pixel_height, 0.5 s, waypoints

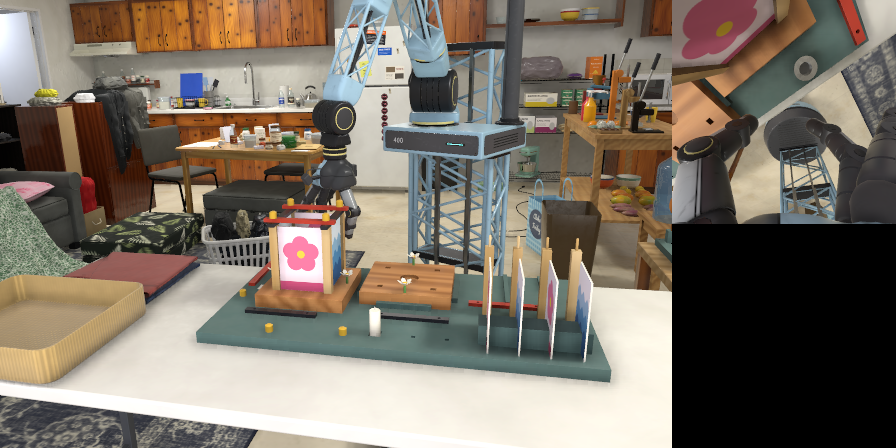R -11 403 1401, -1 100 3, -60 -3 80, 65, tips 0 -47 176, 30 125 157, 0 41 178, -30 125 157. Base. Camera 542, -1 27 96, 100 3 0

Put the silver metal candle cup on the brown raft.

R307231124497493498495t500504500i500502499m500499500r500500499 B500500500
